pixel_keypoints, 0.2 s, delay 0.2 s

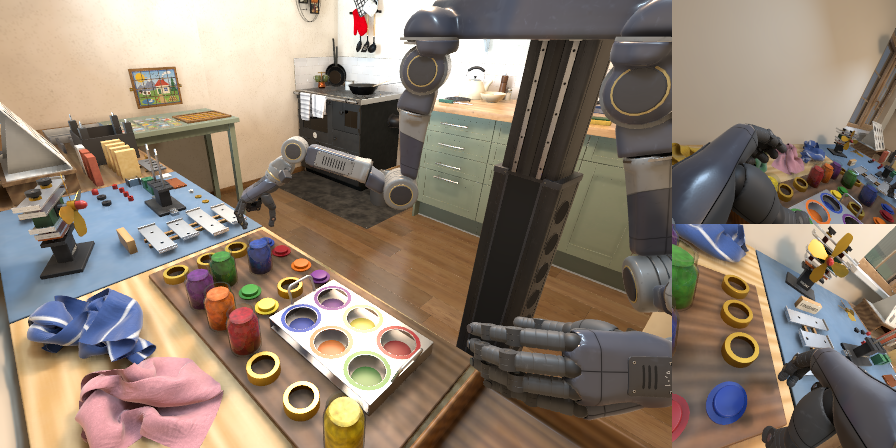R -223 -3 1003, -2 88 47, -99 4 -11, 58, tips 15 10 124, 24 83 126, 7 83 125, -10 40 66, -22 39 60. L 187 117 389, -58 1 81, 81 3 58, 76, tips 15 -1 124, 21 -92 126, 4 -92 125, -12 -93 122, -27 -94 107. Base. Camera 524, 0 -88 -47

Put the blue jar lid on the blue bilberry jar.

R421445469440506465410504478t500500500m500500500r500500500l500500500 L806707500687649497643666503t500500501i500500500m500500500r500500500l500500500 B500500500
